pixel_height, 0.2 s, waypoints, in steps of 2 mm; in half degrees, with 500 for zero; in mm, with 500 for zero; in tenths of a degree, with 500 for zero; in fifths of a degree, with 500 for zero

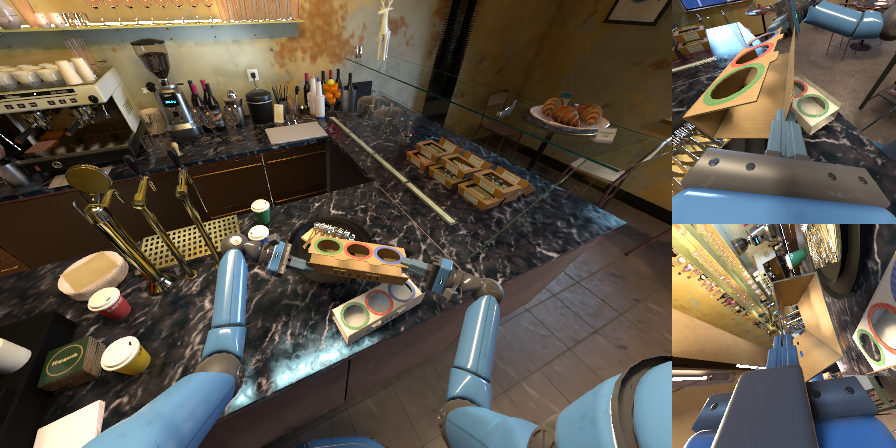R 208 588 448, -89 3 46, -9 97 -24, 1. L -82 609 445, 91 42 -3, -15 25 -96, 1. Base. Head -5 43. Camera 1716, 0 69 73, 100 0 0

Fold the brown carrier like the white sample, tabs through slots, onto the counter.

R404264560506499499499 L309267555495499500499 B500500500
